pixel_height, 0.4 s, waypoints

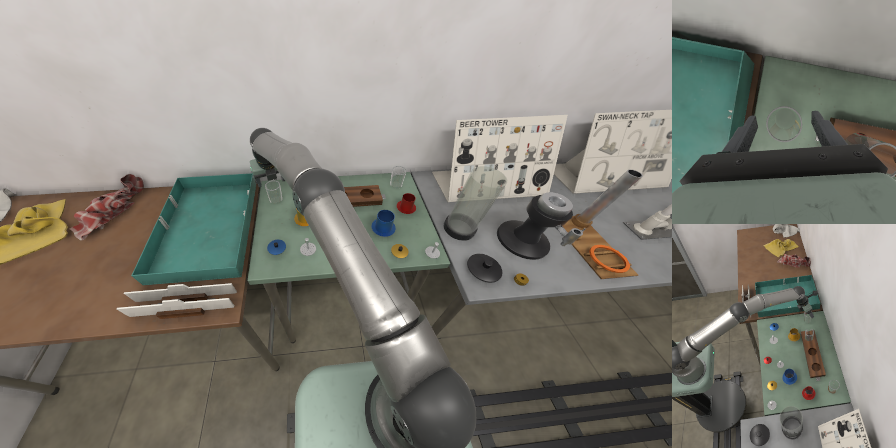R -241 627 745, -13 93 33, 93 0 37, 78. Base. Camera 724, 0 76 65, 100 0 0

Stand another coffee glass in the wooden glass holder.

R272187062 B500500500
